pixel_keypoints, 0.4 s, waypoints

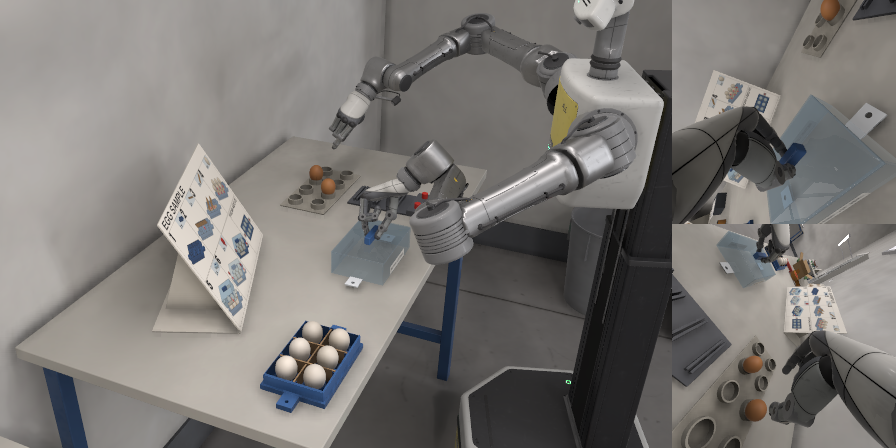R 12 -243 2065, -43 71 55, -39 41 -83, 30, tips 13 19 134, 16 83 135, 7 47 80, -11 43 71. L 90 21 1727, -21 97 11, 91 23 -34, 1, tips 16 -38 134, 17 -63 135, 7 -47 74, -11 -43 66. Base. Camera 936, 1 -88 -48

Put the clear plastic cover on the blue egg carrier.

R521327500507371502500381498t500500500i500500500m500500500r500500500 L535411468527486469521484468t504468486i506530485m500500495r500499496 B500500500
